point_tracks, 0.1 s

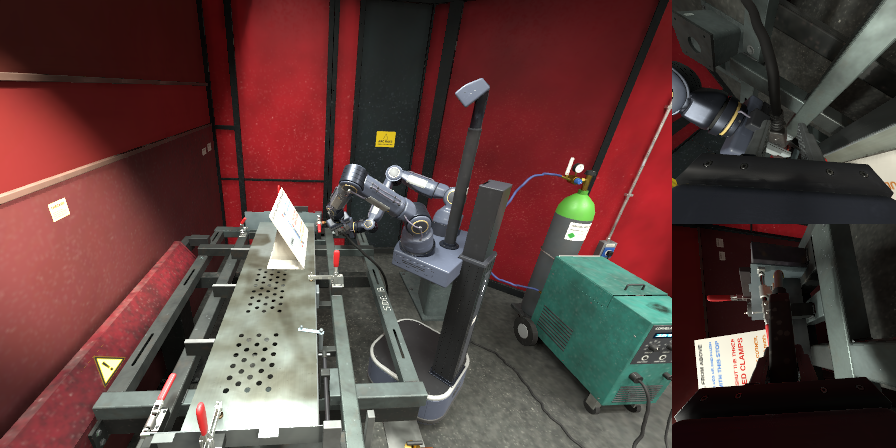R -12 31 1731, -90 9 42, 26 89 37, 29. L 24 39 1619, 12 55 83, -89 43 -16, 38. Base. Camera 836, 5 -91 -41
0: (352.2, 226.6, 1.680)
1: (331.7, 224.7, 1.722)
2: (334.0, 232.2, 1.740)
10: (337.0, 217.8, 1.519)
11: (334.7, 232.7, 1.614)
12: (344.2, 228.0, 1.623)
base: (0.000, 0.000, 0.000)

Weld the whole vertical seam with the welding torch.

0: (352.0, 226.7, 1.679)
1: (332.3, 226.5, 1.727)
2: (333.2, 229.7, 1.735)
10: (331.7, 211.0, 1.524)
11: (330.6, 227.5, 1.614)
12: (340.2, 222.8, 1.623)
